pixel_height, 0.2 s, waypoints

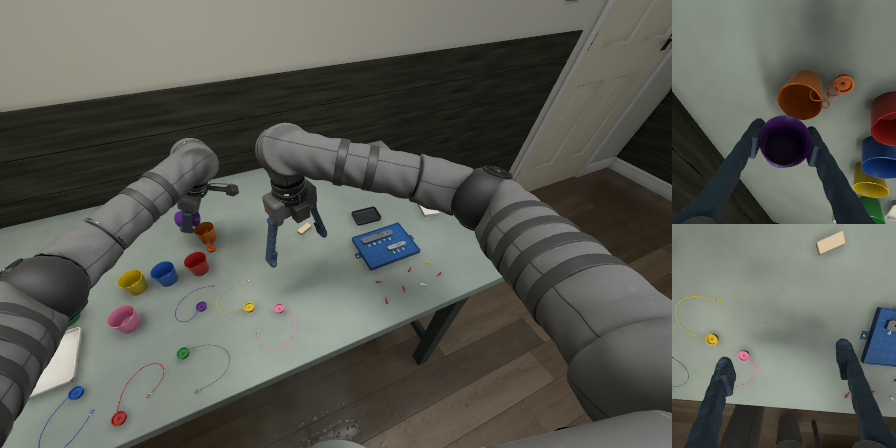R -89 511 426, 0 100 0, 78 0 63, 124. L -411 566 567, -44 88 18, 6 23 -97, 47. Camera 648, 0 72 69, 100 0 0

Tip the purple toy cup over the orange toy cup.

R296244137500500500500 L207231093518477407493
